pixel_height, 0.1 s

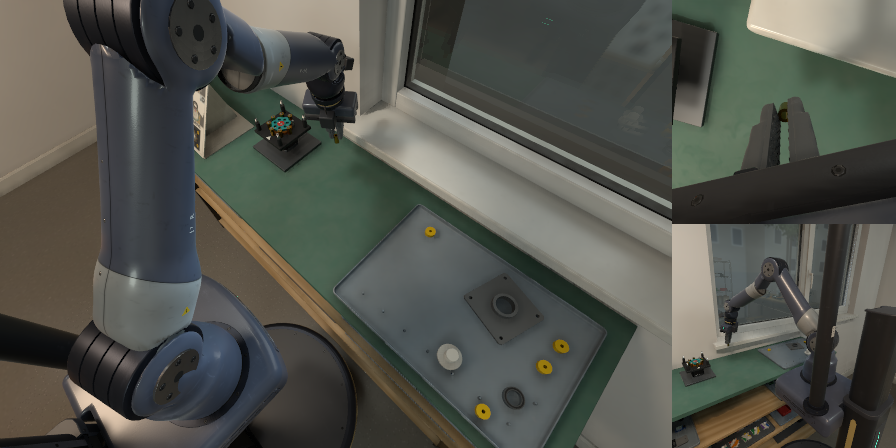R -39 541 584, 5 98 20, 98 -1 -20, 10. Base. Camera 691, -6 86 51, 100 7 0

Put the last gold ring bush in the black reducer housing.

R316117161500489500490
